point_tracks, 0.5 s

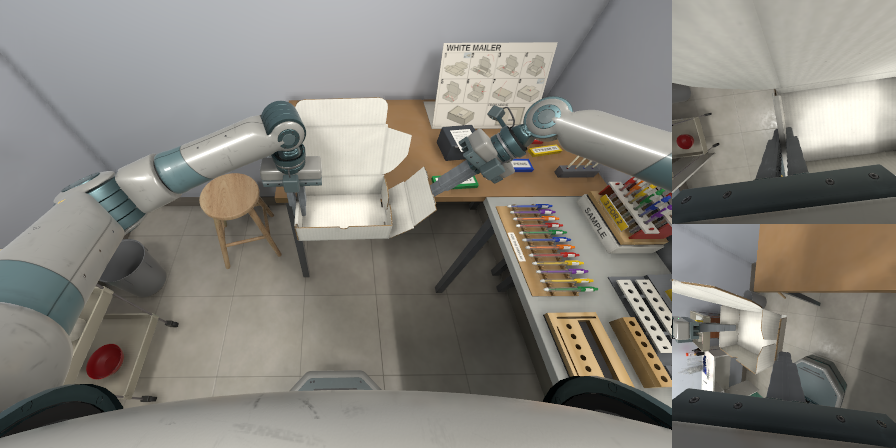R 230 -78 687, -63 44 63, 77 34 53, 0. L -95 -36 738, 1 56 83, 100 -3 1, 9. Base. Head -1 56. Camera 1537, 0 -56 -83
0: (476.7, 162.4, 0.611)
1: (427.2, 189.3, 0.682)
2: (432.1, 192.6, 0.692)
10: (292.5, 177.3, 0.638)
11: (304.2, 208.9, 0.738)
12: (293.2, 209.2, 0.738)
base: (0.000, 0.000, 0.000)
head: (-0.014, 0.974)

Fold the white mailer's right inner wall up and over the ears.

0: (438.9, 150.4, 0.582)
1: (393.9, 181.8, 0.658)
2: (400.1, 185.1, 0.668)
10: (292.8, 177.2, 0.638)
11: (303.9, 208.8, 0.738)
12: (293.8, 209.1, 0.738)
